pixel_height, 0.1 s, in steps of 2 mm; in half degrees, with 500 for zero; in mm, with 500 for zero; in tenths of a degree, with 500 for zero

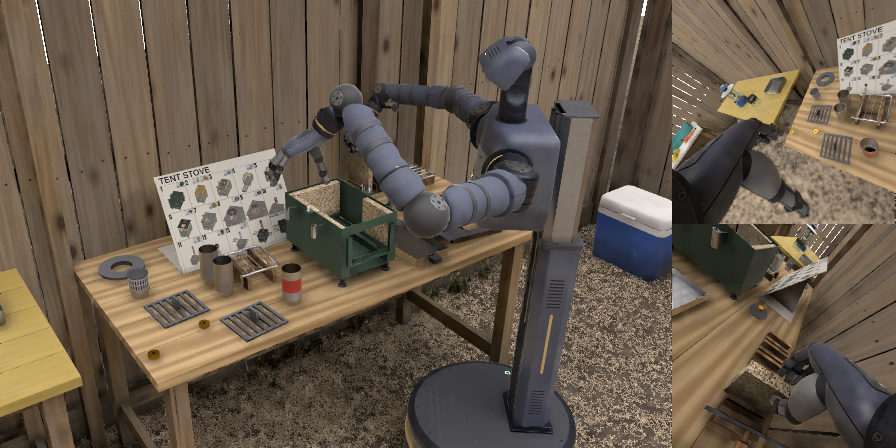R 95 950 2417, 0 100 0, -82 0 -58, 30, tips 15 24 124, 21 69 125, 4 69 125, -12 70 122, -27 72 110. L -79 662 1502, 0 100 0, 100 0 -7, 96, tips 15 12 123, 21 -106 124, 4 -106 125, -13 -107 122, -28 -104 102. Base. Camera 1836, 0 46 89, 100 -1 0

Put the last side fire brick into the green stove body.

R360149444500500500497t500504500i500496500m500497500r500497500l500498500 L300178587 B500500500
